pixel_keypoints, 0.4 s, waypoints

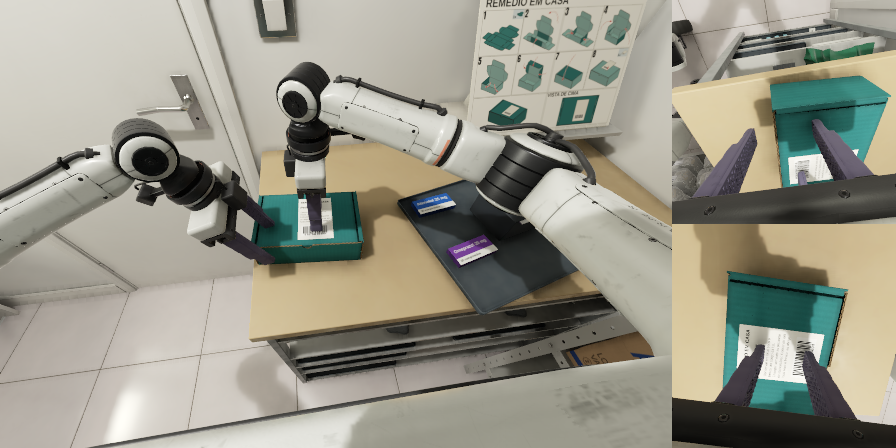R -43 -20 552, 0 61 79, 6 79 -61, 52. L -141 33 519, 35 48 81, -14 -82 55, 76. Base. Head -8 52. Camera 1352, 0 -62 -79

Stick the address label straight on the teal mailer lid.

R475418506 L391478505430493507430557499 E499500
